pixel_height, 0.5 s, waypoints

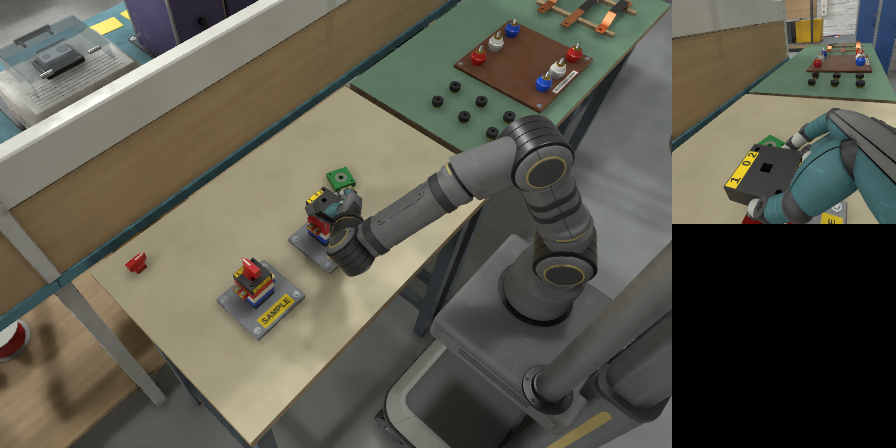R -4 826 631, -56 64 53, 68 0 73, 32, tips 13 8 105, 13 67 105, 5 38 53. Base. Camera 950, 1 82 58, 100 -1 0

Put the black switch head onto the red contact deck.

R327207111500498501484t502520497i502480496m500500500 B500500500
